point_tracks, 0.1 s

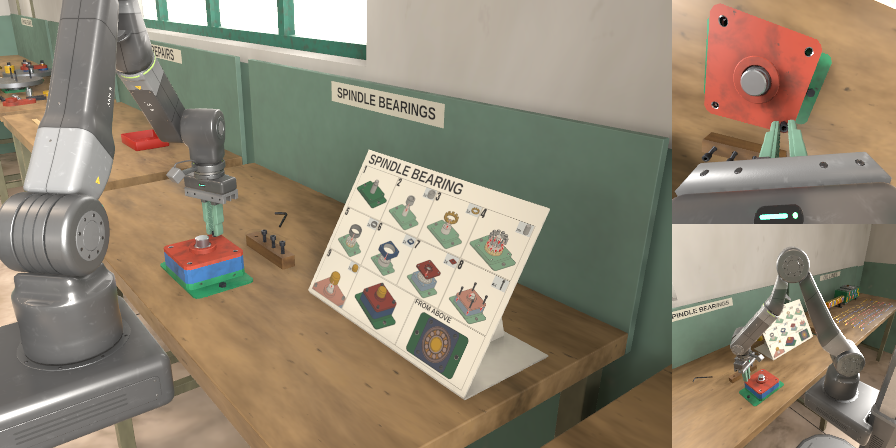R -264 11 1359, 2 93 37, -84 -19 51, 11. Base. Camera 576, -2 -93 -37
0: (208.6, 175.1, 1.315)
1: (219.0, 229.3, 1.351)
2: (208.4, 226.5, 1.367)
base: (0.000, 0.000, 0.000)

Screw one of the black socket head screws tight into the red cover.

0: (208.6, 175.4, 1.315)
1: (216.8, 229.4, 1.352)
2: (210.7, 227.3, 1.364)
